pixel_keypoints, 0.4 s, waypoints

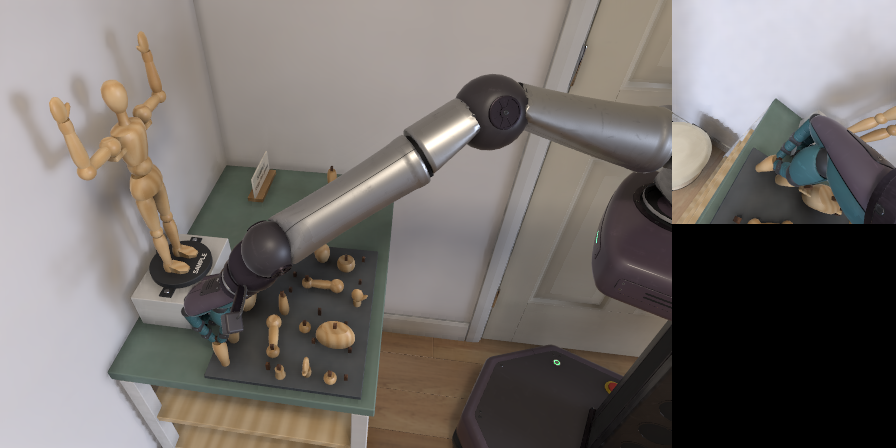R -202 188 767, 2 74 67, -99 -8 12, 0, tips 15 38 124, 16 55 126, 6 43 70, -10 40 61, -21 39 56. Camera 745, -1 -74 -67

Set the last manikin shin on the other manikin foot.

R362581478t501507498i501491498m500501497r499501497l500501499
